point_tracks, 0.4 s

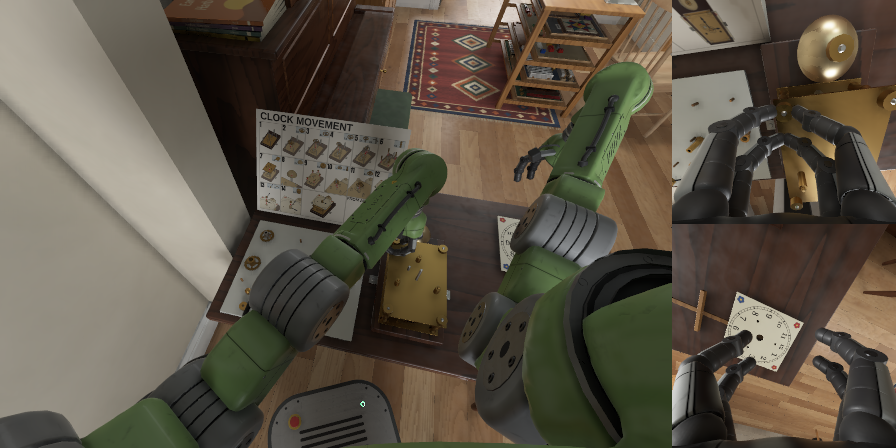R 485 -85 711, 0 57 82, -21 -80 55, 69, tips 18 -43 146, 18 43 147, -18 43 147, -18 -43 147. L 148 52 727, 0 57 82, 93 29 -20, 14, tips 19 15 146, 18 -15 146, -18 -4 146, -18 6 145. Base. Camera 742, 0 -57 -82
0: (566.7, 149.8, 0.612)
1: (545.7, 201.9, 0.686)
2: (523.9, 174.8, 0.735)
3: (0.018, -0.043, 0.146)
4: (0.018, 0.043, 0.147)
5: (-0.018, 0.043, 0.147)
6: (-0.018, -0.043, 0.147)
10: (403.6, 215.4, 0.629)
11: (400.9, 245.9, 0.724)
12: (387.6, 241.7, 0.731)
13: (0.019, 0.015, 0.146)
14: (0.018, -0.015, 0.146)
15: (-0.018, -0.004, 0.146)
16: (-0.018, 0.006, 0.145)
base: (0.000, 0.000, 0.000)

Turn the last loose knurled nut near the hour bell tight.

0: (566.7, 149.8, 0.611)
1: (545.7, 202.0, 0.686)
2: (523.9, 174.8, 0.735)
6: (-0.018, -0.044, 0.147)
10: (398.9, 212.6, 0.632)
11: (392.8, 244.3, 0.726)
12: (387.8, 238.5, 0.735)
13: (0.019, -0.018, 0.126)
14: (0.018, 0.029, 0.114)
15: (-0.018, 0.039, 0.109)
16: (-0.018, -0.036, 0.111)
